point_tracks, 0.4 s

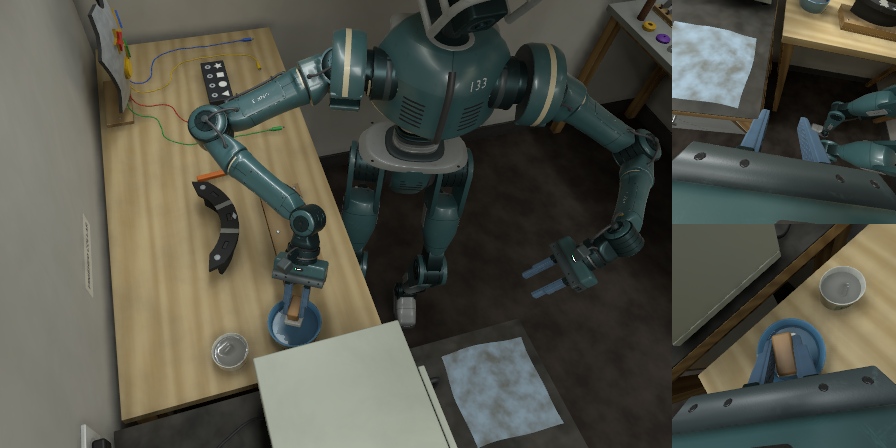R -91 189 1136, -16 94 30, -97 -20 11, 24. L 448 136 1177, -73 50 45, -21 -80 56, 40. Base. Camera 1139, 6 -57 -82
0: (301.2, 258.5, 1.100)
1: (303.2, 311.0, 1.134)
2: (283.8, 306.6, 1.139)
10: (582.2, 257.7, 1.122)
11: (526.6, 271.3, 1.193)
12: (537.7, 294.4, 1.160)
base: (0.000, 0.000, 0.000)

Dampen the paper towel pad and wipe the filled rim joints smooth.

0: (300.5, 258.4, 1.101)
1: (297.3, 309.6, 1.135)
2: (288.4, 307.6, 1.138)
10: (582.2, 257.6, 1.122)
11: (526.6, 271.4, 1.193)
12: (537.8, 294.3, 1.160)
